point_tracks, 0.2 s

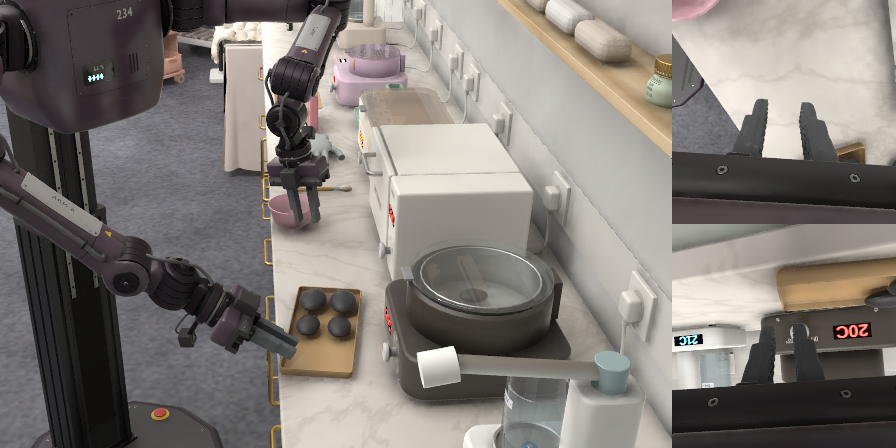R -76 196 1390, 85 50 17, 9 -45 89, 15. L -58 -17 1729, 17 90 41, 90 3 -43, 28. Camera 865, 1 -89 -45
0: (221.9, 309.6, 1.370)
1: (285.9, 352.0, 1.374)
2: (288.9, 339.2, 1.406)
10: (294.8, 158.8, 1.679)
11: (316.8, 214.9, 1.719)
12: (295.5, 214.4, 1.739)

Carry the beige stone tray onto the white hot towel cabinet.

0: (221.8, 309.6, 1.369)
1: (285.8, 352.0, 1.374)
2: (288.8, 339.2, 1.405)
10: (298.1, 163.3, 1.659)
11: (319.8, 220.5, 1.696)
12: (299.9, 218.4, 1.722)
